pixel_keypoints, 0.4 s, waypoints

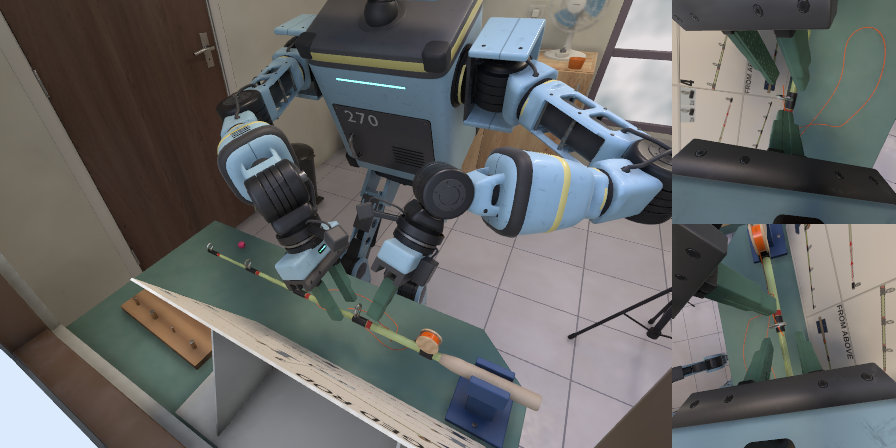R 9 127 569, 44 83 34, -52 54 -66, 32. L 63 134 551, -40 87 29, 49 -6 87, 0. Base. Camera 562, -5 -79 -61

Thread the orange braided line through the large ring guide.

R470526500513600499496633500 L570527504 B500500501
